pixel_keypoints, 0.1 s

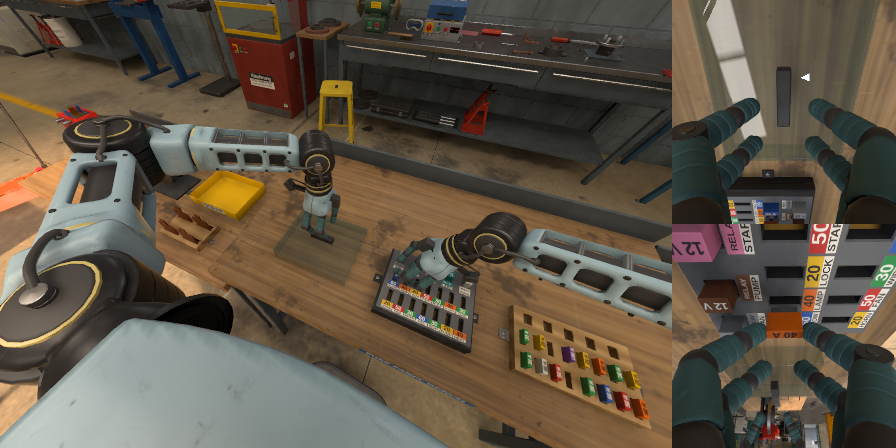R 170 109 545, -41 40 82, -42 72 -56, 25, tips 18 -20 131, 19 21 131, -19 17 131, -19 -19 131. L -36 1 600, 0 61 79, 42 -72 55, 38, tips 19 27 131, 19 -27 131, -19 -27 131, -19 27 131. Base. Camera 589, 0 -61 -79

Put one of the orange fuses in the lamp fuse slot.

R608544500570558493567573508t500502500i500496499m500499500r500501500 L483451500489490496482509504t500500499i500500500m500500500r500500500 B500500500
